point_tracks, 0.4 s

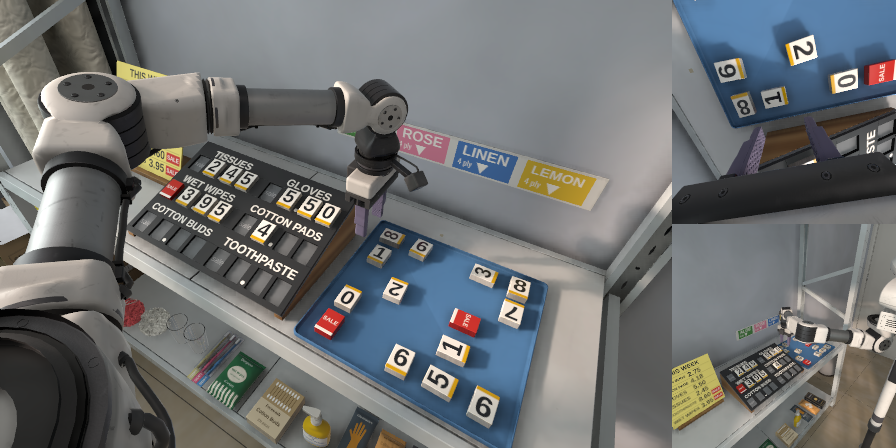R 64 -8 708, -1 74 67, -53 57 -63, 54. Base. Camera 567, 2 -75 -66
0: (373.8, 165.0, 0.628)
1: (377.7, 208.0, 0.732)
2: (359.1, 230.0, 0.685)
base: (0.000, 0.000, 0.000)

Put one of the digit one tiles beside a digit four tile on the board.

0: (386.6, 193.2, 0.670)
1: (387.7, 231.1, 0.773)
2: (370.9, 252.7, 0.725)
